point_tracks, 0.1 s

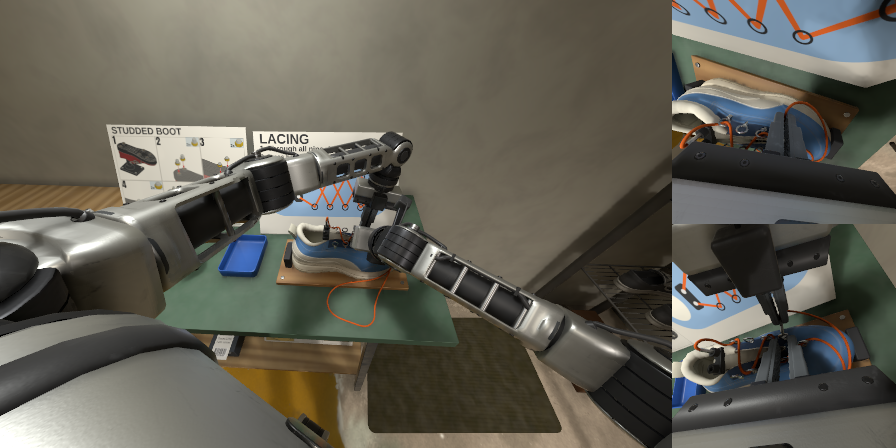R 78 34 565, -12 -3 99, 97 19 12, 12. L 78 3 614, -23 79 57, 97 19 13, 4. Base. Head 28 45. Camera 531, 0 -71 -70
0: (382.5, 241.9, 0.446)
1: (360.4, 235.5, 0.563)
2: (372.8, 237.9, 0.567)
10: (379.1, 184.6, 0.545)
11: (368.1, 224.8, 0.615)
12: (359.7, 223.1, 0.612)
base: (0.000, 0.000, 0.000)
head: (0.497, 0.780)

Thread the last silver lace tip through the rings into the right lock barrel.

0: (382.0, 241.4, 0.451)
1: (360.1, 235.1, 0.568)
2: (372.5, 237.5, 0.572)
10: (379.2, 186.6, 0.537)
11: (367.5, 227.1, 0.607)
12: (360.2, 225.6, 0.604)
